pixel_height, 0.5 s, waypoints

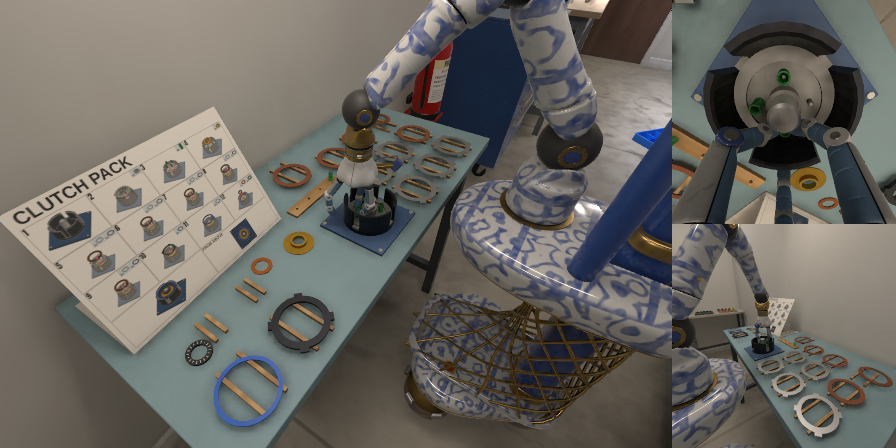R 46 557 638, 0 100 0, -35 0 -94, 39, tips 0 -12 145, 13 7 146, -48 28 147. Base. Camera 604, 0 69 72, 100 0 0

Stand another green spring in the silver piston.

R355206049500500500485t500503498i497495498m500500500
